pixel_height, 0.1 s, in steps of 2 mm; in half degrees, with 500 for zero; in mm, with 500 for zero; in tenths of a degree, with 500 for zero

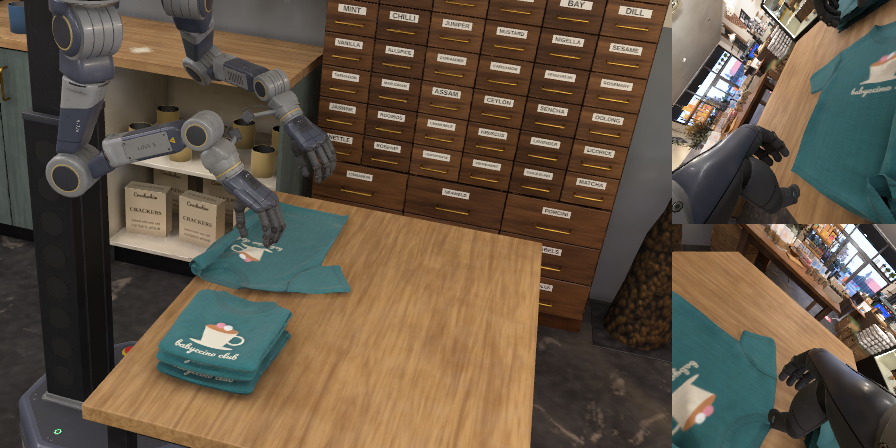R -91 731 1405, 1 100 0, 97 -1 -25, 42, tips 15 18 124, 21 75 126, 4 75 126, -13 76 122, -27 77 110. L 10 733 1744, 28 96 3, -60 15 78, 42, tips 15 -19 124, 21 -75 125, 4 -76 125, -13 -76 122, -27 -77 110. Base. Camera 1642, 4 44 90, 100 -9 0

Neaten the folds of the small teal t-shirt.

R262238451500500500500t500500500i500500500m500500500r500500500l500500500 L315177450497487505499t500500500i500500500m500500500r500500500l500500500 B500500500
